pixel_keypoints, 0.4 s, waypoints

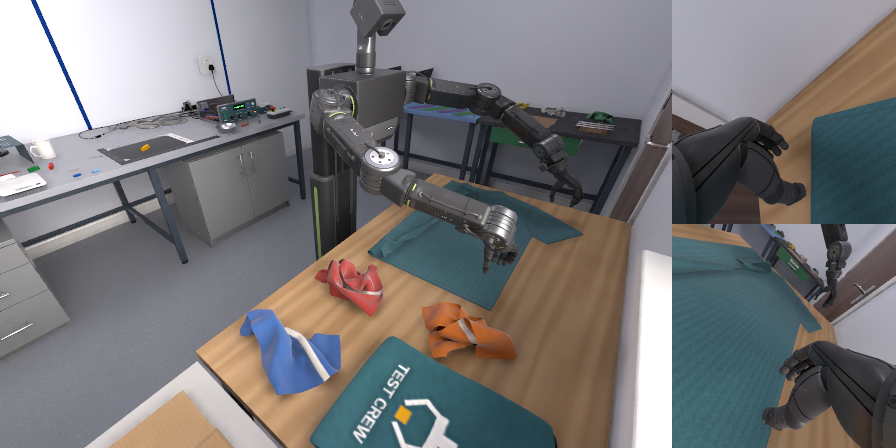R 414 108 846, 3 84 54, 72 -39 57, 46, tips 13 10 104, 18 68 105, 3 68 105, -10 70 102, -23 70 92. L 799 -80 1120, 3 84 54, -80 -30 51, 46, tips 13 -10 105, 18 -69 105, 3 -69 105, -11 -69 102, -23 -71 92. Base. Camera 1412, -3 -84 -54

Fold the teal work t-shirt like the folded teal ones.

R665506497647571495659551500t500500500i500500500m500500500r500500500 L737418497714462498736470498t499500500i500500500m500500500r500499500l500500500 B542486463
